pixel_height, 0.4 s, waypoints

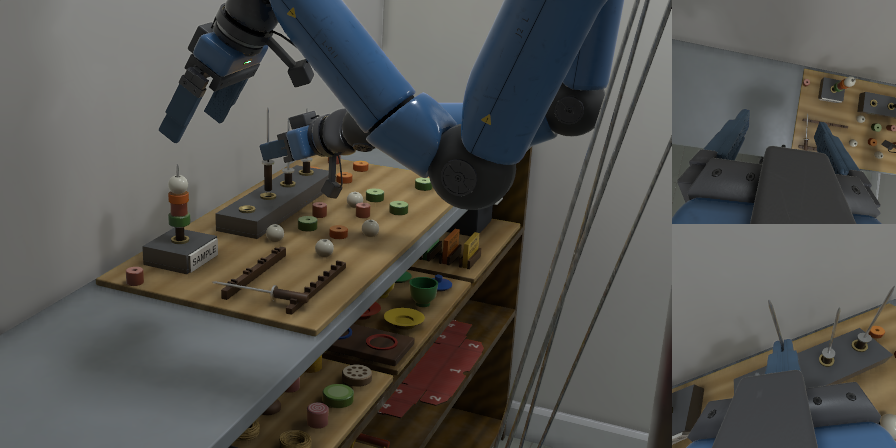R -103 521 1688, -71 37 60, 64 0 77, 2. L -169 343 1241, -46 87 21, 42 0 91, 94. Base. Camera 651, 1 36 93, 100 -2 0

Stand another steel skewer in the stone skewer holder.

R269156120500500500498 L195118308 B500500500
